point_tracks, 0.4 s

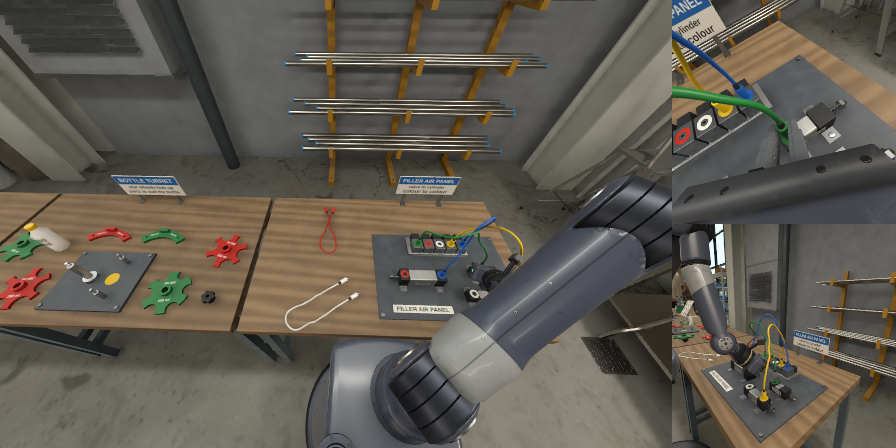R 503 149 779, 29 -13 95, 93 28 -24, 13. Base. Head 4 50. Camera 767, 0 -64 -77
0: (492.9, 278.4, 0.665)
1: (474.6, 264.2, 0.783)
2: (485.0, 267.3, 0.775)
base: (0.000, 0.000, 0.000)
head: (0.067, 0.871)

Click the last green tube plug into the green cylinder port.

0: (490.4, 280.5, 0.677)
1: (474.7, 266.8, 0.793)
2: (481.0, 268.7, 0.788)
